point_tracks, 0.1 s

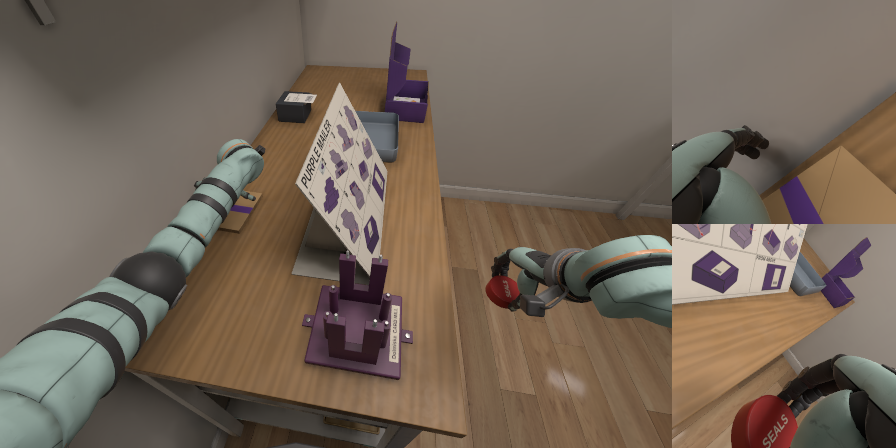R 283 107 484, 1 69 72, -2 -72 69, 46, tips 14 10 105, 18 68 105, 3 68 105. L -282 -74 770, 2 46 89, 98 18 -12, 81, tips 12 31 90, 18 -109 90, 3 -110 91. Base. Head 9 40. Camera 1394, -2 -69 -72
0: (541.5, 240.4, 0.398)
1: (514.5, 305.8, 0.461)
2: (497.6, 271.0, 0.507)
3: (0.014, 0.010, 0.105)
4: (0.018, 0.068, 0.105)
5: (0.003, 0.068, 0.105)
10: (209.7, 166.2, 0.664)
11: (246.1, 198.2, 0.764)
12: (210.6, 191.7, 0.776)
13: (0.012, 0.031, 0.090)
14: (0.018, -0.109, 0.090)
15: (0.003, -0.110, 0.091)
base: (0.000, 0.000, 0.000)
head: (0.150, 0.701)

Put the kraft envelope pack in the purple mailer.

0: (541.3, 240.3, 0.398)
1: (512.3, 301.5, 0.466)
2: (499.2, 274.5, 0.502)
3: (0.015, 0.032, 0.101)
4: (0.017, 0.055, 0.103)
5: (0.003, 0.060, 0.104)
10: (210.3, 173.7, 0.678)
11: (245.9, 204.2, 0.778)
12: (211.2, 197.5, 0.791)
13: (0.012, 0.027, 0.092)
14: (0.018, -0.107, 0.092)
15: (0.003, -0.109, 0.092)
